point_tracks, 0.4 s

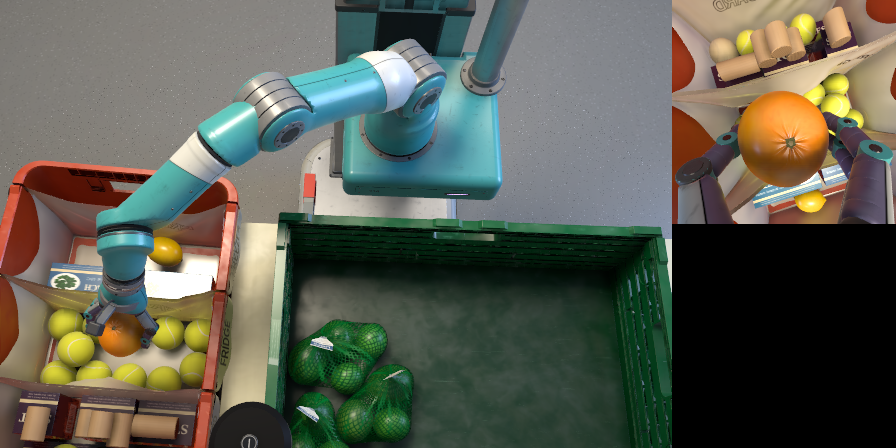R -346 177 1052, -24 72 65, -94 -33 2, 63, tips 0 -40 122, 10 37 123, -10 37 123. Camera 1875, 1 -37 -93
0: (122.6, 283.6, 0.974)
1: (144.8, 341.1, 1.051)
2: (96.6, 324.0, 1.053)
3: (0.000, -0.040, 0.122)
4: (0.010, 0.037, 0.123)
5: (-0.010, 0.037, 0.123)

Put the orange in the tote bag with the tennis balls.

0: (112.7, 294.6, 1.022)
1: (138.1, 340.1, 1.110)
2: (99.9, 329.4, 1.112)
3: (0.000, -0.021, 0.120)
4: (0.010, 0.022, 0.121)
5: (-0.010, 0.021, 0.121)
